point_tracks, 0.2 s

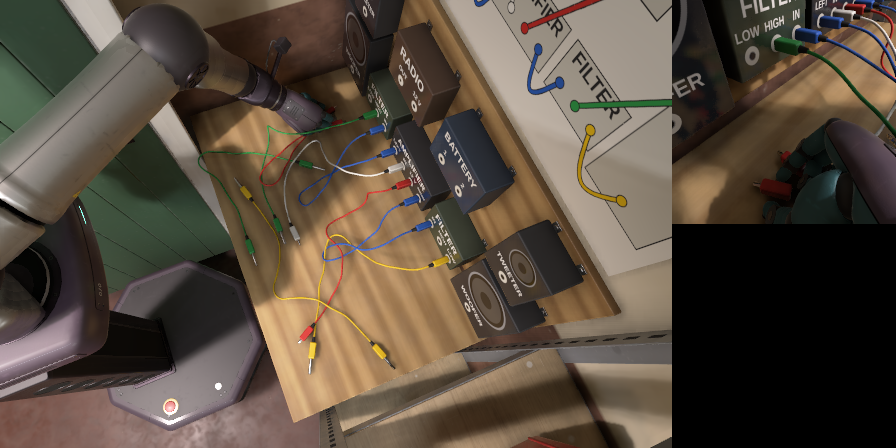R -23 -267 1008, 43 -19 88, 69 69 -19, 11, tips 16 28 124, 15 64 125, 7 43 74, -10 41 66, -22 39 59. Base. Camera 892, 4 -30 -95
0: (300.0, 108.2, 0.902)
1: (321.1, 106.8, 1.011)
2: (329.9, 115.0, 1.005)
3: (0.016, 0.028, 0.124)
4: (0.015, 0.064, 0.125)
5: (0.007, 0.043, 0.074)
6: (-0.010, 0.041, 0.066)
7: (-0.022, 0.039, 0.059)
base: (0.000, 0.000, 0.000)

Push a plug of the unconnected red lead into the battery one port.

0: (299.9, 108.8, 0.903)
1: (321.9, 108.2, 1.012)
2: (328.8, 114.7, 1.007)
3: (0.015, 0.032, 0.124)
4: (0.016, 0.059, 0.126)
5: (0.006, 0.043, 0.073)
6: (-0.010, 0.040, 0.065)
7: (-0.021, 0.040, 0.058)
